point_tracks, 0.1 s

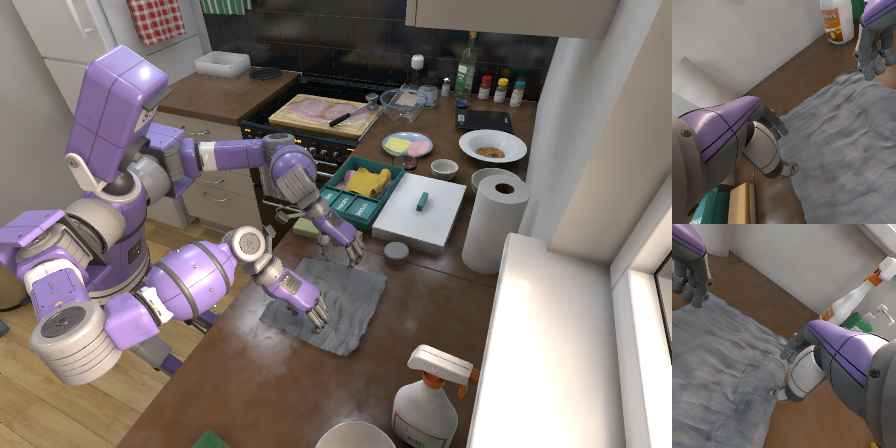R -62 198 825, 7 73 68, 91 23 -35, 47, tips 15 16 124, 21 77 125, 4 77 125, -13 78 122. L 8 91 942, 5 76 65, -91 -24 34, 45, tips 15 -17 124, 21 -77 125, 4 -77 125, -12 -78 122. Base. Camera 754, -5 -75 -66
0: (298.7, 279.3, 0.743)
1: (293.0, 309.3, 0.836)
2: (320.0, 318.9, 0.813)
3: (0.015, 0.016, 0.124)
4: (0.021, 0.077, 0.125)
5: (0.004, 0.077, 0.125)
6: (-0.013, 0.078, 0.122)
10: (336.0, 222.9, 0.864)
11: (326.3, 256.1, 0.953)
12: (350.3, 263.2, 0.931)
13: (0.015, -0.017, 0.124)
14: (0.021, -0.077, 0.125)
15: (0.004, -0.077, 0.125)
16: (-0.012, -0.078, 0.122)
base: (0.000, 0.000, 0.000)

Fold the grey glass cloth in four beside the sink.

0: (298.9, 280.3, 0.745)
1: (293.1, 310.1, 0.838)
2: (320.1, 319.8, 0.815)
3: (0.015, 0.015, 0.124)
4: (0.021, 0.078, 0.125)
10: (336.0, 223.6, 0.866)
11: (326.4, 256.7, 0.955)
12: (350.2, 263.8, 0.932)
15: (0.004, -0.078, 0.125)
